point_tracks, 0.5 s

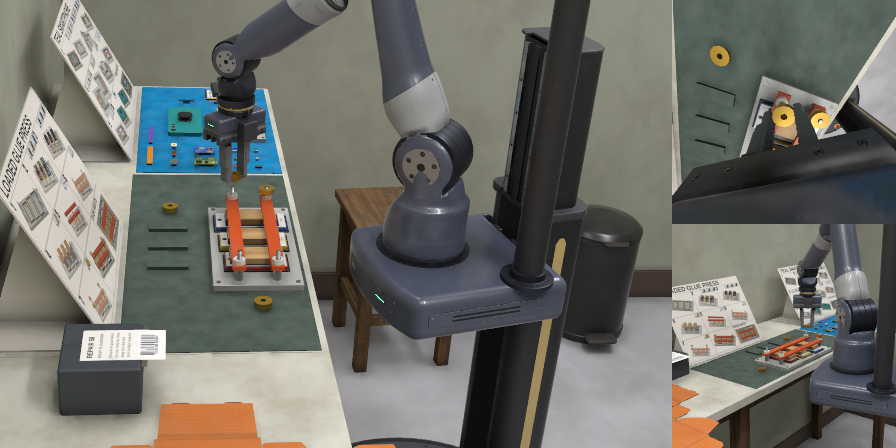R -189 -95 2002, -6 90 44, 70 -27 66, 28. Base. Camera 900, 7 -90 -44
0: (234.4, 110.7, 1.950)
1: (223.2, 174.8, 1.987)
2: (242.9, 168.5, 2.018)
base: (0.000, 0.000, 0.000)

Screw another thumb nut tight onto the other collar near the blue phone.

0: (232.5, 113.8, 1.949)
1: (224.6, 177.5, 1.989)
2: (238.0, 171.9, 2.015)
